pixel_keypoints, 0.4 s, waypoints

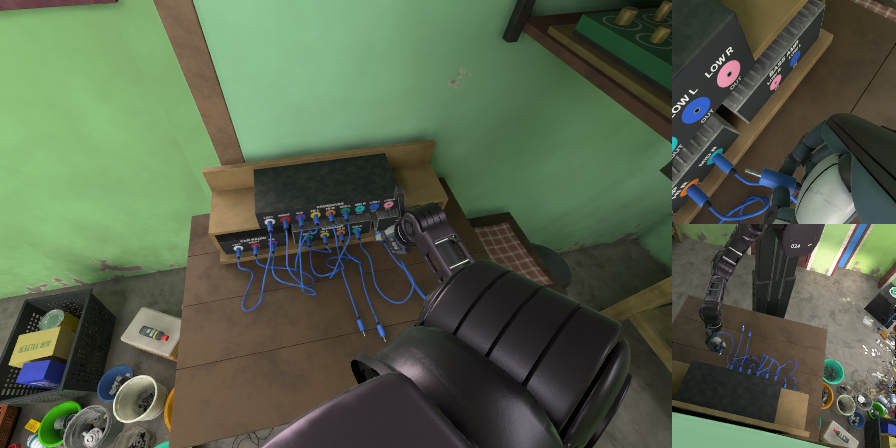R 107 39 750, -71 25 66, 69 10 71, 1, tips 14 29 90, 16 47 92, 6 38 53, -8 36 47, -18 35 43. Base. Head -41 54. Camera 745, 0 -59 -81

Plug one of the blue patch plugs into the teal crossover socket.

R570502498524502498527506491t502508496i502491495m500499501r500499500l500500500 B500500500 E500500
